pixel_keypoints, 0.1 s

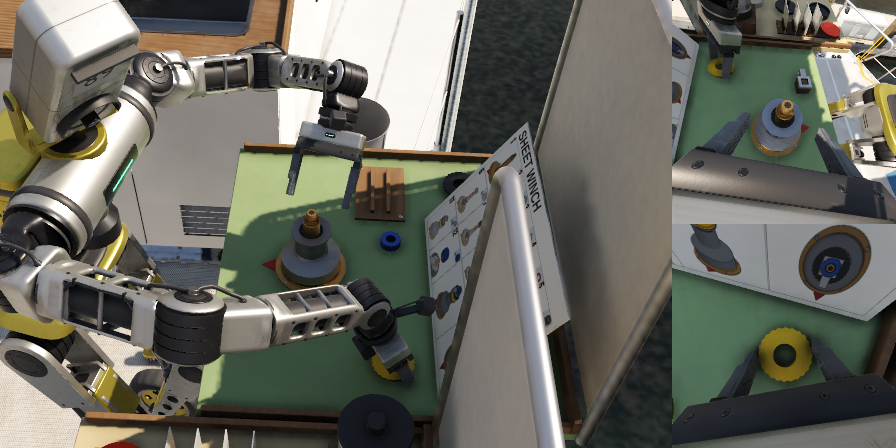R 99 227 1376, 27 52 81, 46 67 -58, 73. L -31 -51 1435, -24 97 7, -95 -24 18, 92. Base. Camera 1184, 3 -67 -74

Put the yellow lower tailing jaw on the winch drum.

R541649496546666494570721498 L500353505456443504517462507 B500500500
